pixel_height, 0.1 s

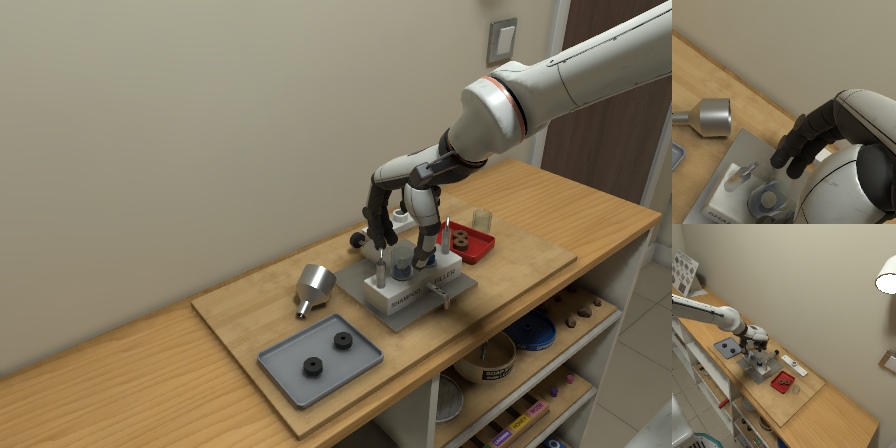R 86 457 674, -1 100 2, -59 -2 81, 53, tips 22 29 177, 34 104 178, 9 104 178, -14 57 91, -30 55 81. Base. Camera 577, -2 52 85, 100 4 0

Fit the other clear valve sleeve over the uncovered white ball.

R404232144500500500500t500500500i500500500m500500500r500500502l500500502
